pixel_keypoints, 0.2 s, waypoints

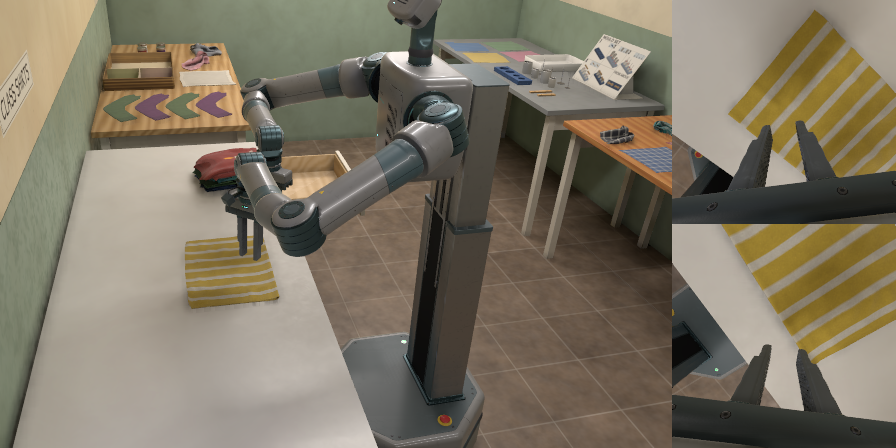R -200 -19 1902, -4 87 49, -89 -25 37, 36. L -237 80 1723, -7 88 47, -89 -26 37, 34. Base. Camera 1805, 4 -87 -49

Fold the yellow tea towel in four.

R431435489439494486425485491 L401476502393527505408540498 B500500500
